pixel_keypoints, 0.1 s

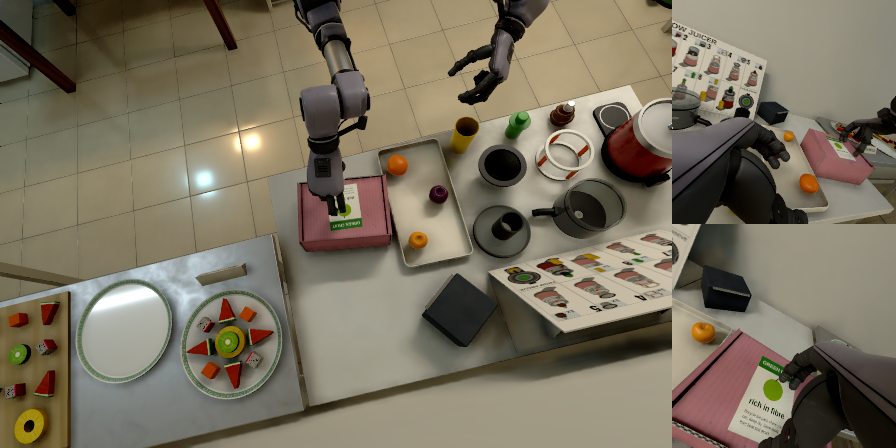R 8 -74 876, 14 26 96, -2 97 -26, 68, tips 15 5 124, 24 88 126, 5 88 126, -11 40 66, -27 38 59. L 290 -328 879, -76 38 52, -25 -92 31, 58, tips 15 -10 124, 24 -83 125, 5 -83 125, -11 -40 66, -27 -37 60. Base. Camera 938, -10 -30 -95

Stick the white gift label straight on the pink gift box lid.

R496423500503426501503483497t500500500i500501500m500500500r500500500l500500500 L672243500617273499627309501t500500500i500500500m500501500r500500500l500500500 B500500500
